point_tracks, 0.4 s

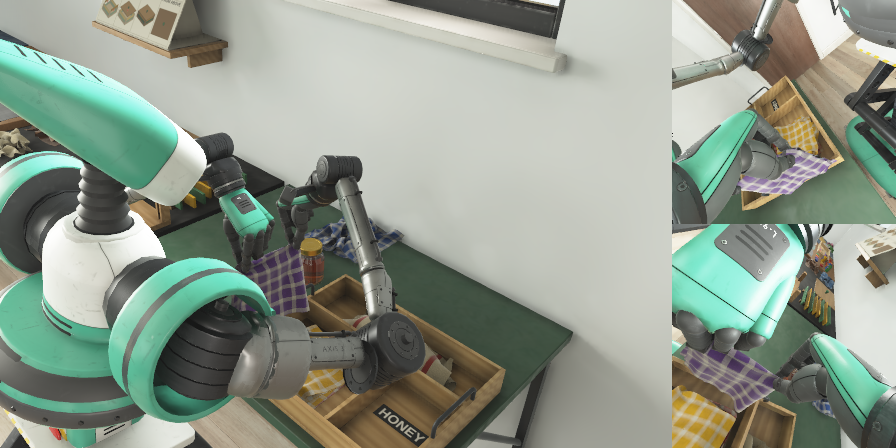R -85 34 1220, -4 85 52, -68 -41 61, 0, tips 16 37 125, 18 51 125, 6 45 63, -10 43 56, -22 42 51. L -170 75 1142, -4 86 52, -71 -39 58, 0, tips 16 -38 125, 18 -52 126, 6 -45 63, -10 -43 56, -22 -42 51. Base. Camera 888, 5 -85 -52
0: (293.0, 186.9, 1.158)
1: (295.8, 242.1, 1.214)
2: (289.4, 237.8, 1.227)
3: (0.016, 0.037, 0.125)
4: (0.018, 0.051, 0.125)
5: (0.006, 0.045, 0.063)
6: (-0.010, 0.043, 0.056)
7: (-0.022, 0.042, 0.051)
10: (241.9, 207.3, 1.080)
11: (240.7, 260.8, 1.148)
12: (247.4, 265.4, 1.136)
13: (0.016, -0.038, 0.125)
14: (0.018, -0.052, 0.126)
15: (0.006, -0.045, 0.063)
16: (-0.010, -0.043, 0.056)
17: (-0.022, -0.042, 0.051)
base: (0.000, 0.000, 0.000)

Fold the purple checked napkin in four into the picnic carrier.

0: (293.2, 191.7, 1.164)
1: (296.0, 246.4, 1.221)
2: (289.6, 242.1, 1.233)
3: (0.017, 0.058, 0.117)
4: (0.021, 0.032, 0.117)
7: (-0.021, 0.041, 0.051)
10: (241.8, 212.9, 1.086)
11: (240.7, 265.8, 1.154)
12: (247.4, 270.4, 1.142)
13: (0.017, -0.056, 0.118)
14: (0.020, -0.033, 0.118)
